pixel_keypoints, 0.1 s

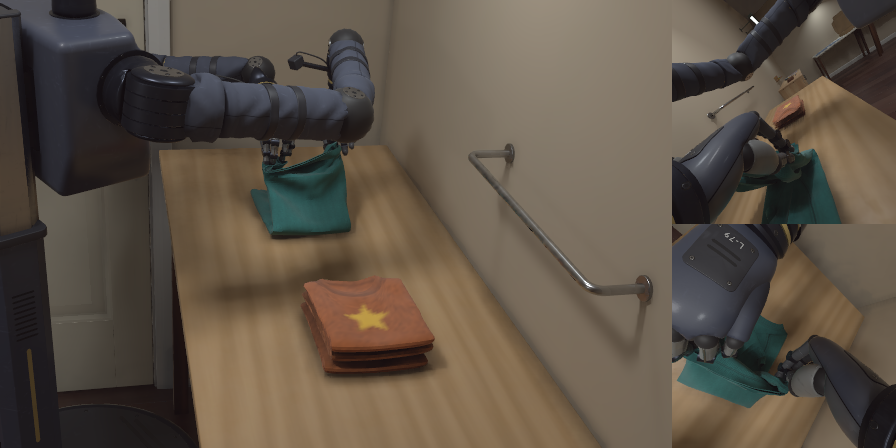R -7 -155 1878, 6 100 -5, -23 6 97, 0, tips 14 61 115, 21 46 121, 3 53 125, -13 48 122, -28 51 109. L -138 -136 1836, 4 100 -1, -35 2 94, 0, tips 16 -41 125, 22 -52 126, 9 -53 126, -13 -47 121, -27 -49 109. Camera 864, 7 -89 -46

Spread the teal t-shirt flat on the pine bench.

R489312512494393510491395510t507518487i498487493m501488493r500500500l500500500 L428319511429405509432403509t505454471i496528486m496515492r500500501l500500500
